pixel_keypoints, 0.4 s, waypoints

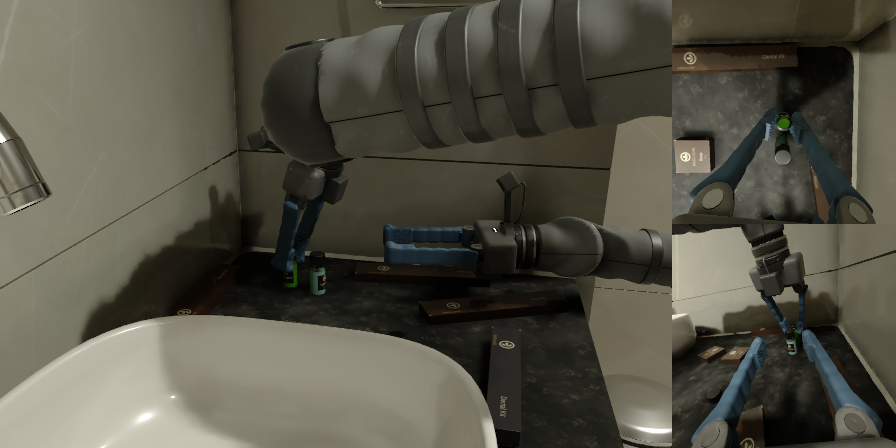R 84 29 917, -100 -2 5, 5 -33 94, 56. L -69 49 955, -29 85 44, 42 -30 86, 19. Camera 413, 0 -94 -33

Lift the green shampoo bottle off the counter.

R642530499558544499556514498 L483353458469463461456471471
